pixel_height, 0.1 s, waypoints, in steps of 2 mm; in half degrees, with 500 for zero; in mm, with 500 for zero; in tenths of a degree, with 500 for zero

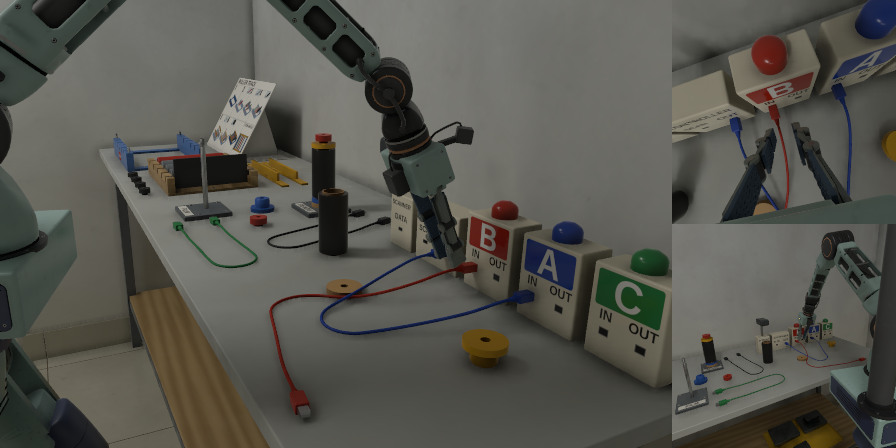R 178 309 888, 38 91 16, 39 0 -92, 30. Base. Camera 1244, 0 29 96, 100 0 0

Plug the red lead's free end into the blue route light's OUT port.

R418252475500536500500 B500500500
